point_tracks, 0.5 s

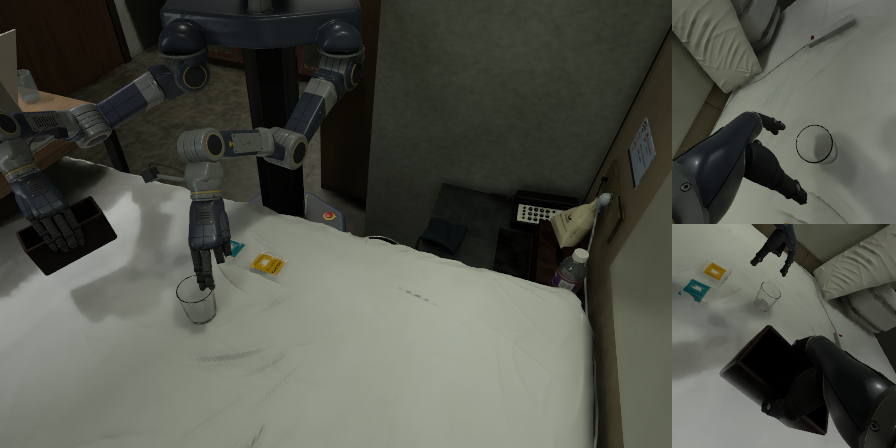R -582 14 984, -1 73 68, 73 47 -49, 71, tips 21 5 124, 20 92 125, 4 90 126, -13 89 122, -28 95 107. L -261 80 928, -1 73 68, -13 -68 72, 96, tips 15 9 124, 24 -103 125, 6 -103 125, -10 -40 66, -21 -39 60. Base. Camera 1481, 1 -73 -68
0: (43.5, 186.0, 0.902)
1: (58.1, 219.5, 1.007)
2: (76.5, 239.7, 0.962)
3: (0.021, 0.005, 0.124)
4: (0.020, 0.092, 0.125)
5: (0.004, 0.090, 0.126)
6: (-0.013, 0.089, 0.122)
7: (-0.028, 0.095, 0.107)
10: (196.0, 218.9, 0.847)
11: (209.7, 242.1, 0.970)
12: (205.6, 284.0, 0.886)
13: (0.015, 0.009, 0.124)
14: (0.024, -0.103, 0.125)
15: (0.006, -0.103, 0.125)
16: (-0.010, -0.040, 0.066)
17: (-0.021, -0.039, 0.060)
base: (0.000, 0.000, 0.000)

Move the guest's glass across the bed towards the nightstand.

0: (43.3, 185.8, 0.902)
1: (59.4, 220.9, 1.003)
2: (74.8, 237.8, 0.965)
3: (0.020, 0.046, 0.117)
4: (0.021, 0.071, 0.125)
5: (0.004, 0.075, 0.124)
6: (-0.012, 0.085, 0.122)
7: (-0.028, 0.095, 0.108)
10: (180.7, 235.8, 0.850)
11: (196.2, 256.9, 0.974)
12: (190.9, 300.0, 0.889)
13: (0.015, 0.010, 0.124)
15: (0.006, -0.104, 0.125)
